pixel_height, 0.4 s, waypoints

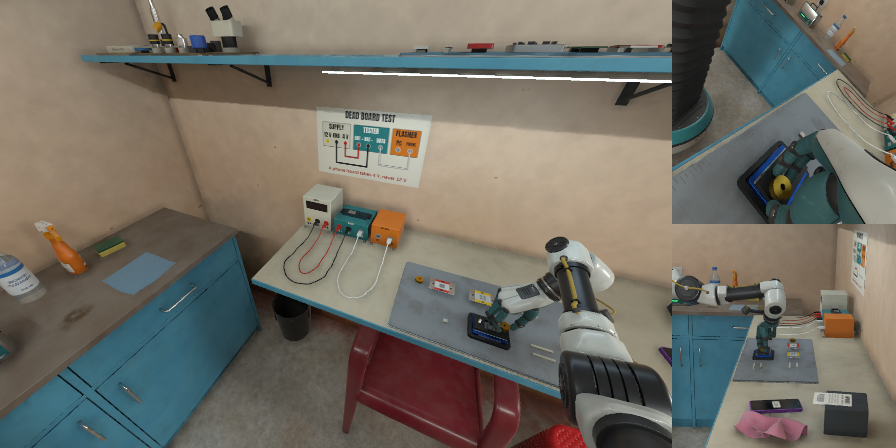R 445 603 402, 0 100 0, -99 0 11, 26, tips 15 26 124, 24 66 125, 7 67 125, -10 40 66, -21 39 60. Base. Camera 653, 0 57 82, 100 0 0

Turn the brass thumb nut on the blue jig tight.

R505325051500510500481t501509498i499495499m499495499r500500499l501500499 B500500500
